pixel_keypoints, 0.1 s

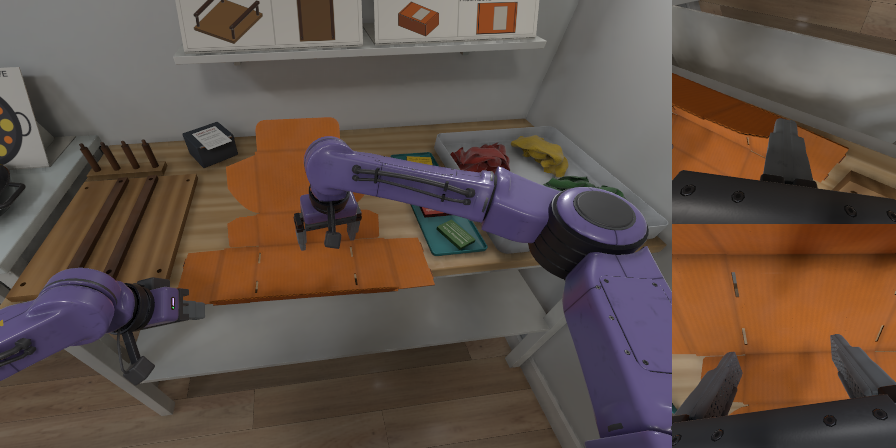R -19 27 660, -5 56 83, -96 19 -19, 94. L -254 158 579, 30 27 91, -94 25 23, 0. Base. Head -7 46. Camera 1403, 0 -70 -71

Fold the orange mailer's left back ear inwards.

R494466476514508488464536465 L301580591357597563364593560 B500500500 E499500
